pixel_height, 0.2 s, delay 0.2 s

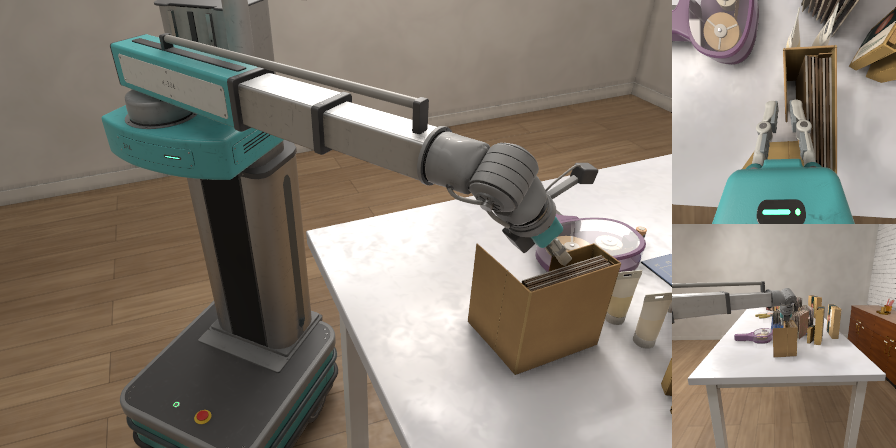R 306 509 668, 56 80 22, 37 0 -93, 13. Camera 676, -3 55 83, 100 5 0

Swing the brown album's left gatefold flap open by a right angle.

R557252166500500500487
